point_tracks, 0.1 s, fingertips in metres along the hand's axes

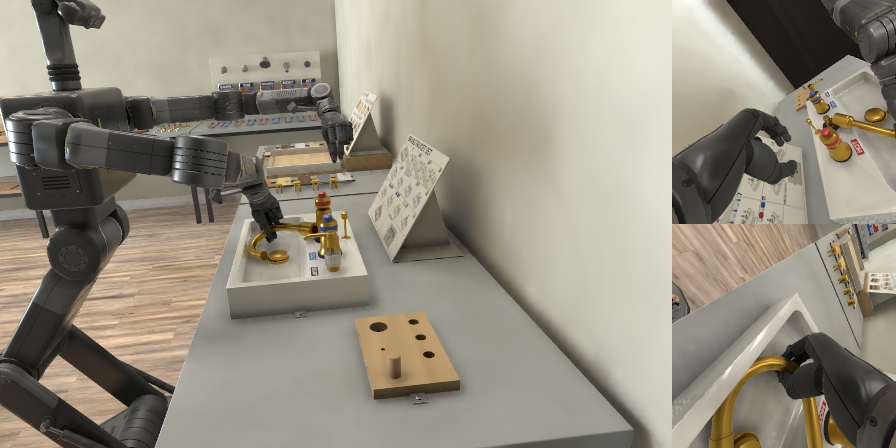R -179 38 1335, 36 91 19, -15 -15 98, 0, tips 16 50 119, 24 55 123, 5 44 117, -10 43 56, -22 42 51. L -1 -190 1351, 14 99 0, -23 4 97, 29, tips 15 -25 125, 23 -69 125, 7 -69 125, -10 -40 66, -21 -39 60. Base. Camera 519, -6 -94 -33
0: (253.6, 197.0, 1.312)
1: (270.8, 237.4, 1.325)
2: (270.6, 236.2, 1.345)
3 thumb: (0.016, 0.050, 0.119)
4 index: (0.024, 0.055, 0.123)
5 middle: (0.005, 0.044, 0.117)
6 ring: (-0.010, 0.043, 0.056)
7 little: (-0.022, 0.042, 0.051)
10: (328.6, 113.3, 1.351)
11: (332.7, 157.0, 1.375)
12: (336.7, 154.0, 1.327)
13 thumb: (0.015, -0.025, 0.125)
14 index: (0.023, -0.069, 0.125)
15 middle: (0.007, -0.069, 0.125)
16 ring: (-0.010, -0.040, 0.066)
17 little: (-0.021, -0.039, 0.060)
base: (0.000, 0.000, 0.000)

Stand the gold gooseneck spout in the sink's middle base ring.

0: (251.9, 195.0, 1.309)
1: (270.5, 234.9, 1.325)
2: (270.5, 233.5, 1.344)
3 thumb: (0.022, 0.084, 0.096)
4 index: (0.018, 0.027, 0.108)
5 middle: (0.004, 0.031, 0.108)
6 ring: (-0.011, 0.043, 0.056)
7 little: (-0.021, 0.041, 0.052)
10: (328.6, 113.3, 1.351)
11: (332.7, 157.0, 1.374)
12: (336.7, 154.0, 1.327)
14 index: (0.023, -0.068, 0.125)
16 ring: (-0.010, -0.041, 0.065)
